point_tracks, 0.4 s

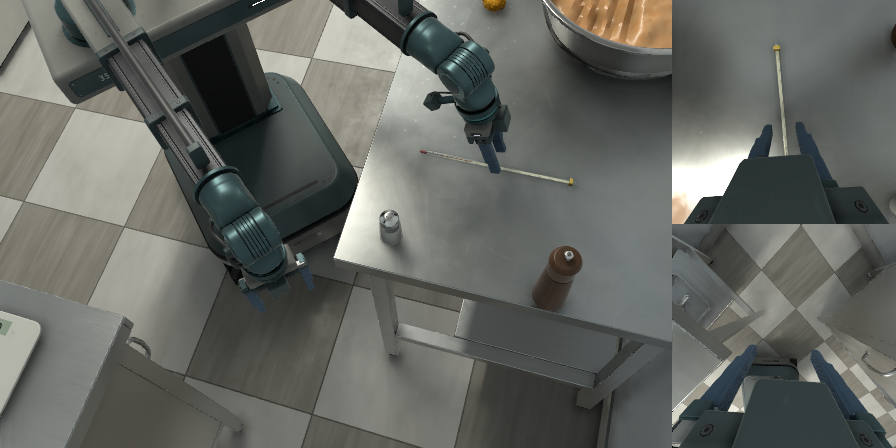R -88 121 1140, 12 43 89, -91 42 -8, 80. L 290 -120 1192, 39 48 79, -31 87 -37, 34. Camera 1093, -12 -43 -90
0: (269.1, 267.4, 1.033)
1: (310.4, 281.1, 1.144)
2: (257.4, 305.8, 1.136)
10: (481.7, 115.7, 1.097)
11: (493.0, 168.6, 1.182)
12: (499.5, 143.6, 1.202)

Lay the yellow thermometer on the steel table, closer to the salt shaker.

0: (270.2, 268.9, 1.040)
1: (311.2, 282.4, 1.151)
2: (258.4, 306.9, 1.143)
10: (481.5, 118.1, 1.104)
11: (492.5, 172.0, 1.187)
12: (499.7, 144.2, 1.210)
